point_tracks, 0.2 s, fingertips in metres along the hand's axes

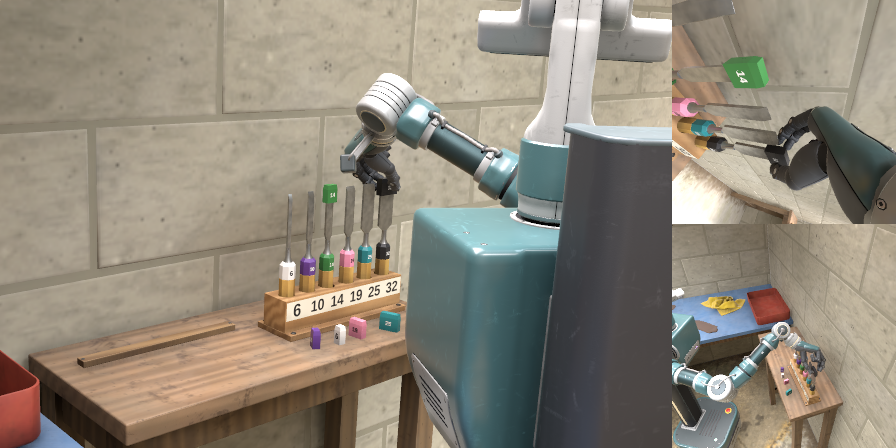R 83 -71 1496, 46 60 65, -69 -22 69, 26, tips 15 26 125, 24 66 126, 6 67 126, -10 41 59, -22 40 53. Base. Camera 502, 5 -97 -24
0: (352.4, 134.2, 1.417)
1: (393.4, 183.9, 1.480)
2: (373.8, 178.9, 1.511)
3 thumb: (0.015, 0.026, 0.125)
4 index: (0.024, 0.066, 0.126)
5 middle: (0.006, 0.067, 0.126)
6 ring: (-0.010, 0.041, 0.059)
7 little: (-0.022, 0.040, 0.053)
base: (0.000, 0.000, 0.000)

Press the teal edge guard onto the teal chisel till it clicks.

0: (352.8, 130.3, 1.416)
1: (394.2, 180.3, 1.478)
2: (373.7, 175.2, 1.511)
3 thumb: (0.015, 0.025, 0.125)
4 index: (0.023, 0.068, 0.126)
5 middle: (0.006, 0.068, 0.126)
6 ring: (-0.010, 0.040, 0.064)
7 little: (-0.021, 0.039, 0.057)
